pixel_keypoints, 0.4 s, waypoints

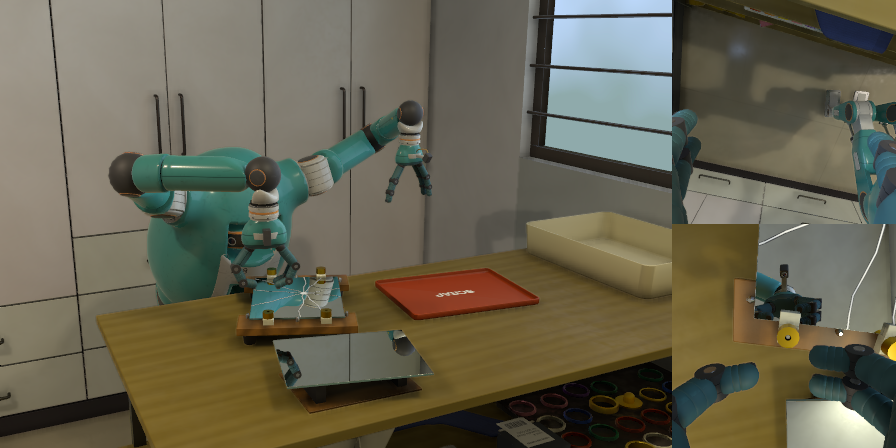R -144 130 1523, 0 97 24, 97 -6 23, 34, tips 0 -26 130, 12 25 131, -12 25 131. L 210 -87 2166, 0 96 26, -79 16 -59, 126, tips 0 75 145, 12 -74 147, -12 -74 147. Base. Camera 640, 0 -97 -26

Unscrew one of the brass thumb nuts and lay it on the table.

R429539507419624507441621507t500500500i500500500m500500500 L572393500
